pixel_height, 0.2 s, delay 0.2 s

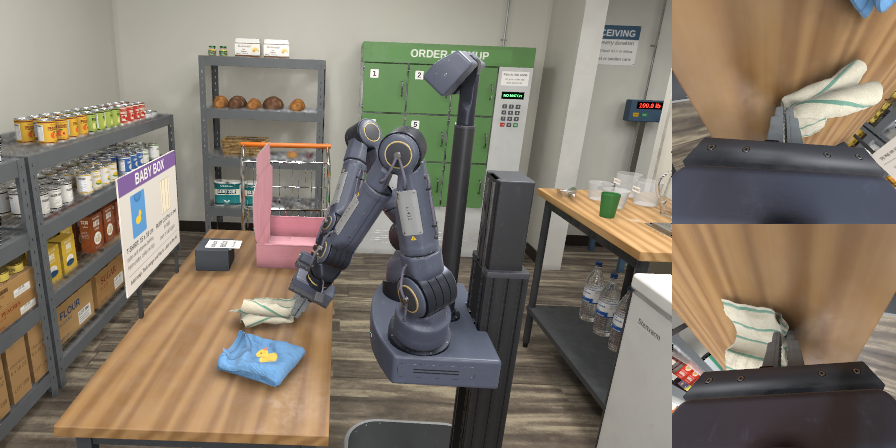R -82 634 1319, -45 86 -25, 89 46 -1, 7. L -83 635 1225, -44 86 26, -89 -46 1, 2. Base. Camera 666, 1 30 95, 100 -4 0

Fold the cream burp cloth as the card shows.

R300294035500500495529 L297310035500500495531 B500500500
